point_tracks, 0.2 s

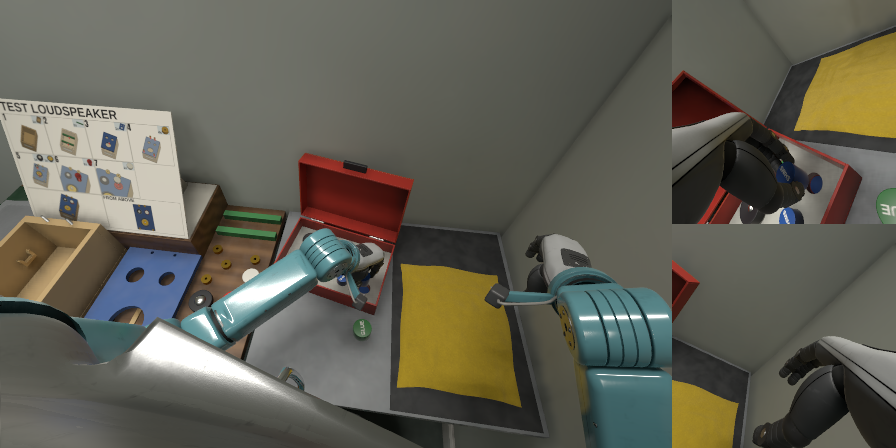R 312 83 485, 13 42 90, 48 -82 31, 65, tips 15 7 124, 21 87 126, 4 87 125. L 66 122 693, -1 61 79, -71 55 -43, 21, tips 15 -29 124, 21 -64 125, 4 -64 125. Base. Head 24 53. Camera 719, 0 -61 -80
0: (571.4, 248.9, 0.377)
1: (520.7, 297.8, 0.472)
2: (535.3, 251.7, 0.499)
3: (0.015, 0.007, 0.124)
4: (0.021, 0.087, 0.126)
5: (0.004, 0.087, 0.125)
10: (368.8, 247.6, 0.598)
11: (357.7, 281.7, 0.684)
12: (369.6, 270.6, 0.702)
13: (0.015, -0.029, 0.124)
14: (0.021, -0.064, 0.125)
15: (0.004, -0.064, 0.125)
base: (0.000, 0.000, 0.000)
head: (0.413, 0.919)

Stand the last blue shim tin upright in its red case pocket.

0: (571.4, 249.0, 0.377)
1: (520.5, 298.0, 0.472)
2: (535.2, 251.7, 0.498)
10: (369.7, 252.5, 0.621)
11: (361.2, 282.7, 0.711)
12: (368.5, 275.9, 0.722)
13: (0.016, -0.041, 0.120)
14: (0.020, -0.055, 0.122)
15: (0.004, -0.059, 0.123)
head: (0.411, 0.919)
